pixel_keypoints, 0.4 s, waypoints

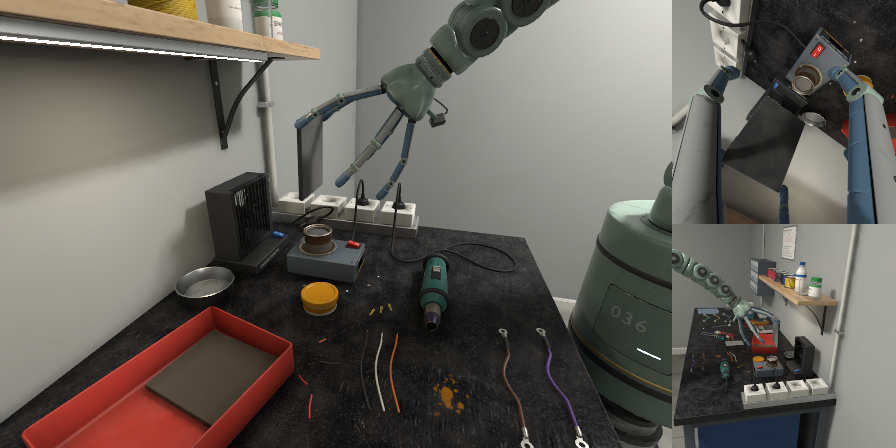R 14 -131 631, -67 56 48, -49 14 -86, 182, tips 0 -105 189, 100 -32 189, 62 85 188, -62 86 189, -100 -32 189. Camera 386, -1 -92 -40

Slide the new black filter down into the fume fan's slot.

R516329529494392524437381525t500500499i501500499m500500500r501499501l501501500
